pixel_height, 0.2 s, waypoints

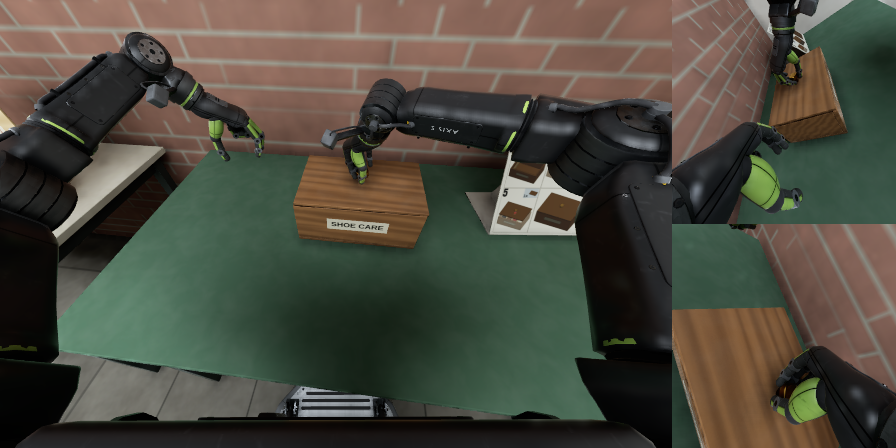R 60 362 482, 19 98 -3, -42 11 90, 15, tips 17 32 125, 21 60 125, 3 63 126, -13 59 123, -28 58 109. L -234 306 500, 0 100 0, -94 0 -33, 60, tips 15 -9 124, 23 -84 125, 7 -84 125, -10 -40 66, -21 -39 60. Base. Head 0 49. Camera 528, 0 75 66, 100 0 0

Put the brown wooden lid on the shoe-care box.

R358174168500500500497t498501500i500500500m501497499r500498499l500500500 L241152221500500500501t500500500i500500500m500500500r500500500l500500500 B500500500
